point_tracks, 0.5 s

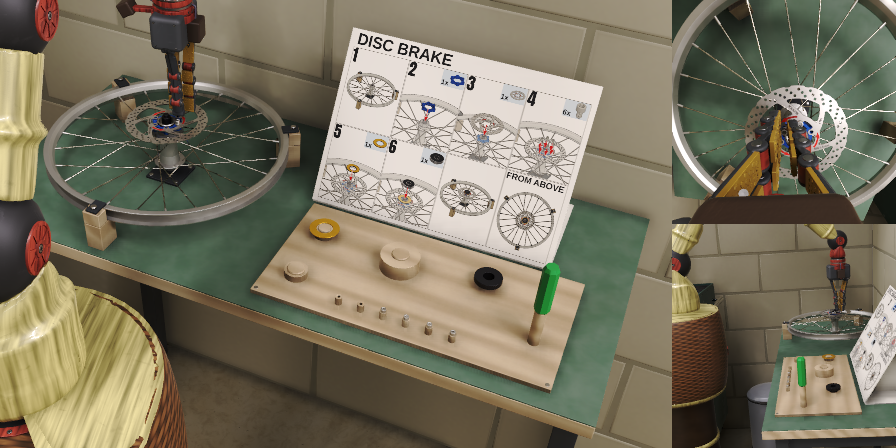R -266 -207 1564, -5 77 63, -20 62 -76, 7. Base. Camera 969, 4 -78 -63
0: (174.6, 38.7, 1.487)
1: (181.7, 97.9, 1.574)
2: (176.6, 106.0, 1.553)
base: (0.000, 0.000, 0.000)

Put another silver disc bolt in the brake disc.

0: (175.2, 42.5, 1.491)
1: (181.6, 102.4, 1.575)
2: (177.8, 108.5, 1.560)
